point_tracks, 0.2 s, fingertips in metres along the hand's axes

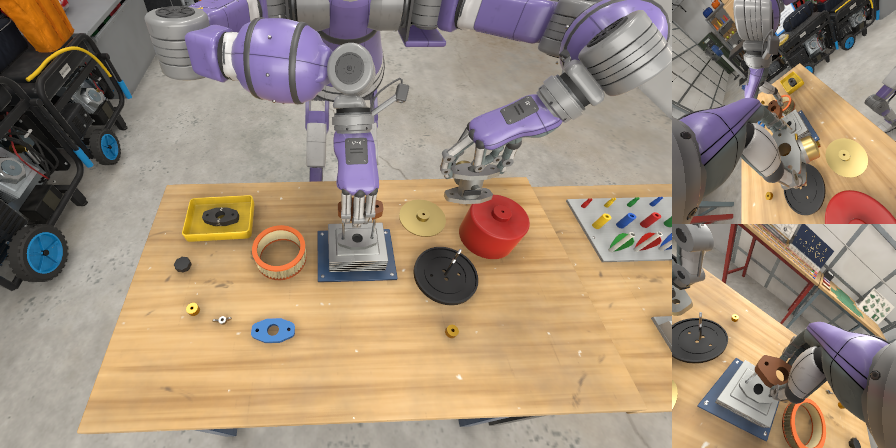R 45 -31 586, 0 58 82, 6 82 -58, 38, tips 15 19 124, 21 72 125, 4 72 125, -13 67 122. L 236 -96 549, -1 58 81, 100 -3 3, 76, tips 15 -3 125, 23 -95 127, 6 -93 126, -10 -43 56. Base. Camera 631, 1 -59 -81
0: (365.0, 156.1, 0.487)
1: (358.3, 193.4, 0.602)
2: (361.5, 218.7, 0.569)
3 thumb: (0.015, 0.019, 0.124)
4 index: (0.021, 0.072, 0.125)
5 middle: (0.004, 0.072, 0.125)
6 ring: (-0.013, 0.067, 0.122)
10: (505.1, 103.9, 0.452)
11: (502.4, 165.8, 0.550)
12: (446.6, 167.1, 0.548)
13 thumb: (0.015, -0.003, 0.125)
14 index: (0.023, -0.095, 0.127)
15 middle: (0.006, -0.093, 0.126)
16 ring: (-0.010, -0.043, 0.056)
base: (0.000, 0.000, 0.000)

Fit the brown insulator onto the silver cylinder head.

0: (363.7, 167.8, 0.508)
1: (357.8, 204.6, 0.619)
2: (360.0, 223.1, 0.594)
3 thumb: (0.015, 0.037, 0.121)
4 index: (0.020, 0.062, 0.123)
5 middle: (0.004, 0.066, 0.123)
6 ring: (-0.013, 0.065, 0.121)
10: (505.2, 103.4, 0.451)
11: (498.2, 165.6, 0.550)
12: (451.0, 166.7, 0.548)
13 thumb: (0.015, -0.021, 0.125)
14 index: (0.023, -0.094, 0.127)
15 middle: (0.006, -0.079, 0.125)
